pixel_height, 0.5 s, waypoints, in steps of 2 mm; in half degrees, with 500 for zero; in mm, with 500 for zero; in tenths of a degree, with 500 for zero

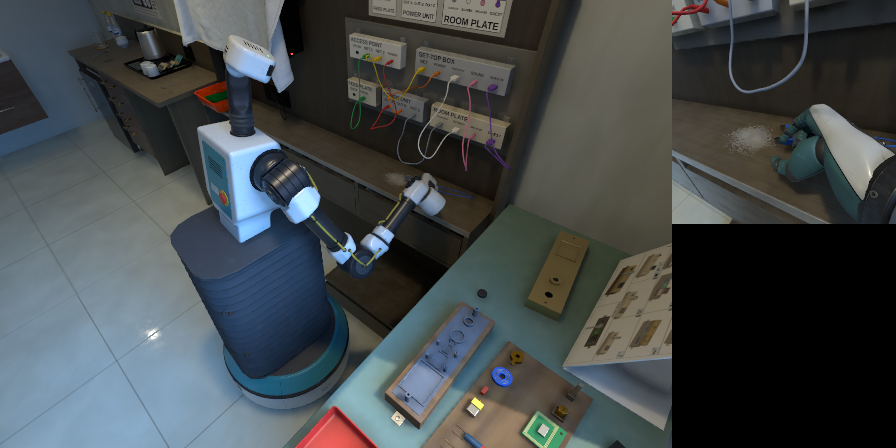R 229 865 1118, -41 67 63, 62 -31 73, 13, tips 15 26 124, 15 66 126, 6 43 75, -10 40 66, -21 40 59. Base. Camera 1643, -5 68 73, 100 7 0

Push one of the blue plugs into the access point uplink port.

R417181386500501499501t500500500i500501500m500500500r500500500l500500501 B500499500
